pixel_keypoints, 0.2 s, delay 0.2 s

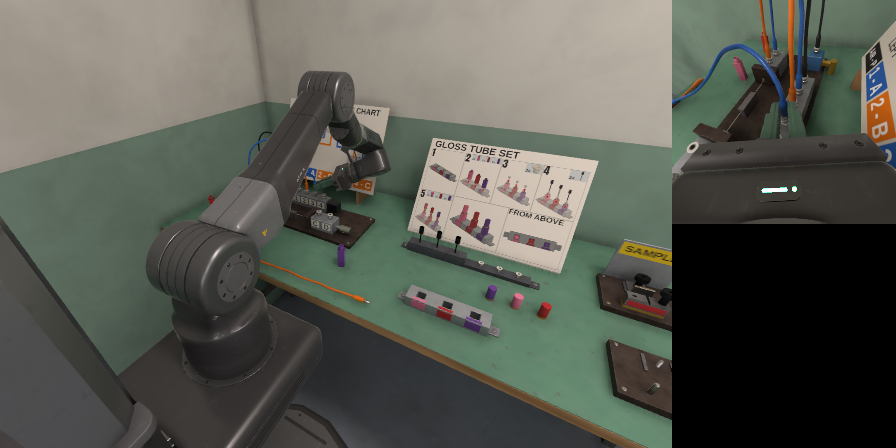R -65 -136 1066, -90 27 33, 14 -54 83, 10. Base. Camera 562, -2 -84 -54

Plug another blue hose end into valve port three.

R512430508481449512481445504 B500500500
